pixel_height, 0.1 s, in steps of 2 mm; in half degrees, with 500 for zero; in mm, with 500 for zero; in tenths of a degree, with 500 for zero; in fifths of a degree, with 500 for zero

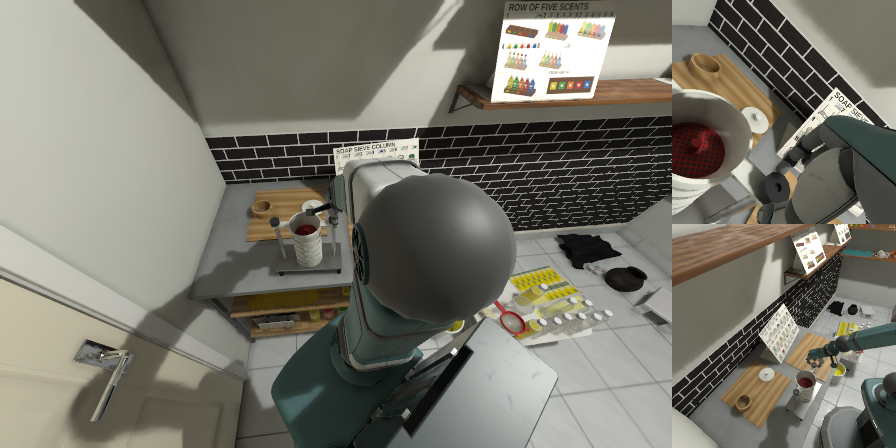R -9 534 495, 0 100 0, -14 0 99, 22, tips 13 21 125, 17 71 125, 6 45 69. Base. Head -39 49. Camera 1598, 0 75 66, 100 0 0

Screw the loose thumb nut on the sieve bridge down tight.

R332217532500500500490t483508500i516492500m500500499 B500500500
